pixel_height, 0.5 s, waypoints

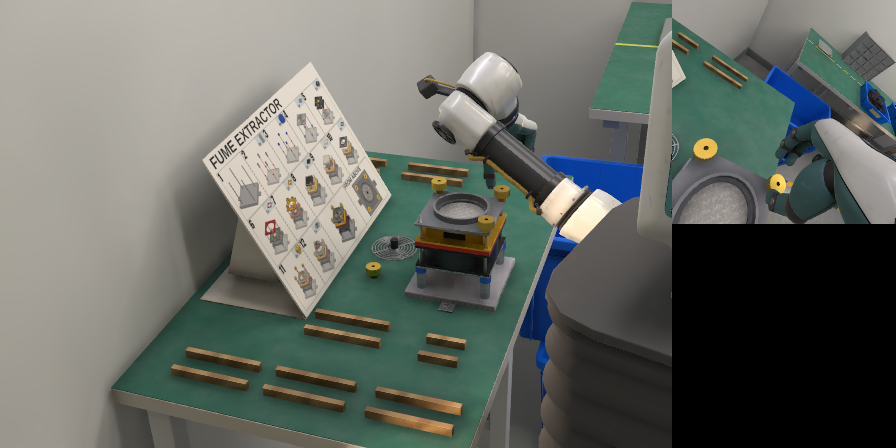R 215 715 1366, -2 100 1, 44 0 90, 37, tips 15 21 124, 24 73 125, 6 73 125, -10 41 66, -21 39 59. Base. Camera 893, -3 50 86, 100 6 0

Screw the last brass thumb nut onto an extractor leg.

R487157194500436498501t500500500i500500500m500500500r500500500l500500500 B500500500
